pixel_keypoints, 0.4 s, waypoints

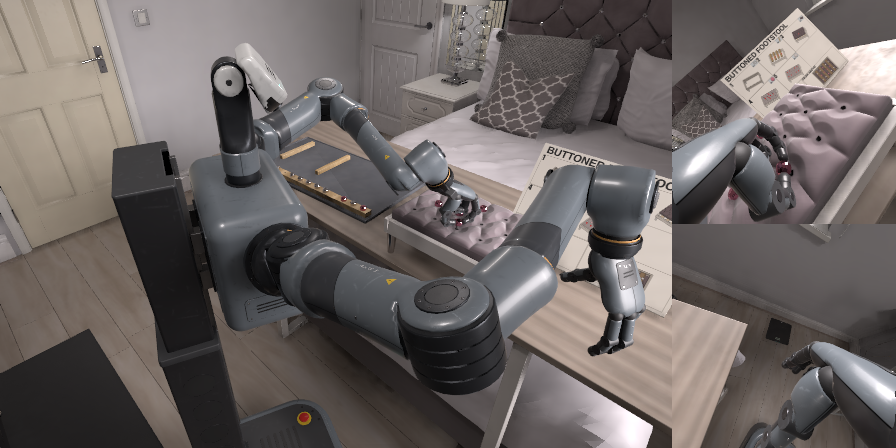R 414 139 715, -14 50 85, 34 83 -44, 96, tips 17 -13 122, 29 102 125, 6 107 124, -18 107 121. L 303 -1 1087, 2 82 57, -89 27 -36, 6, tips 17 -30 107, 25 -61 109, 6 -45 64, -13 -42 57. Base. Camera 767, -2 -83 -56

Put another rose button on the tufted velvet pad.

R803582500t500500500i501503498m500500500r500500500 L626439504616503505621500503t502494498i499508496m500500500r500501500 B500500500
